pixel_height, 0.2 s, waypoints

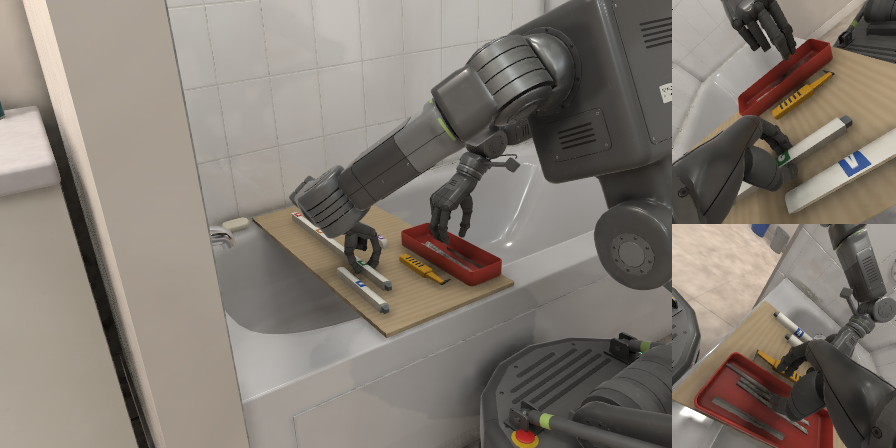R 223 560 1154, 0 100 0, -87 0 -49, 35, tips 15 22 124, 24 72 125, 6 71 125, -10 41 66, -22 39 59. L 15 632 1169, 4 100 -7, -90 1 -43, 19, tips 18 -30 124, 24 -65 126, 6 -64 125, -10 -43 56, -22 -42 50. Base. Camera 660, -3 41 91, 100 8 0

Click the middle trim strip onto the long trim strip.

R452234100500500500501t499500500i500500500m500500500r500500499l500500500 L363264030499499501510t499507500i500494500m500493500r500501502l500501501 B500499500
